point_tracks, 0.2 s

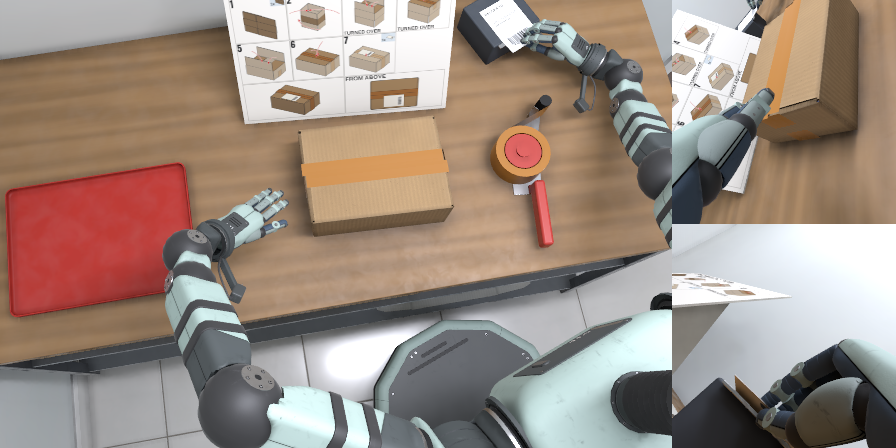R 388 -370 1279, -78 -27 57, -43 -43 -79, 0, tips 13 33 104, 18 44 105, 3 43 105, -11 41 102. L -146 24 1095, -2 27 96, -62 75 -22, 25, tips 47 -87 62, 22 -120 81, 4 -129 86, -14 -119 85. Base. Camera 1222, 1 -26 -97
0: (586.1, 46.1, 1.210)
1: (527.6, 43.1, 1.287)
2: (525.6, 36.6, 1.271)
3: (0.013, 0.033, 0.104)
4: (0.018, 0.044, 0.105)
5: (0.003, 0.043, 0.105)
6: (-0.011, 0.041, 0.102)
10: (242.3, 217.9, 0.980)
11: (242.5, 246.6, 1.091)
12: (259.2, 227.1, 1.100)
13: (0.047, -0.087, 0.062)
14: (0.022, -0.120, 0.081)
15: (0.004, -0.129, 0.086)
16: (-0.014, -0.119, 0.085)
base: (0.000, 0.000, 0.000)

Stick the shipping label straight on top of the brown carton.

0: (590.2, 43.2, 1.199)
1: (531.0, 40.5, 1.276)
2: (529.0, 33.9, 1.260)
3: (0.014, 0.040, 0.102)
4: (0.018, 0.040, 0.104)
5: (0.003, 0.039, 0.103)
6: (-0.010, 0.040, 0.102)
10: (242.4, 217.5, 0.980)
11: (242.5, 246.4, 1.091)
12: (259.3, 226.8, 1.100)
13: (0.047, -0.088, 0.062)
14: (0.022, -0.120, 0.082)
15: (0.003, -0.128, 0.085)
16: (-0.015, -0.122, 0.081)
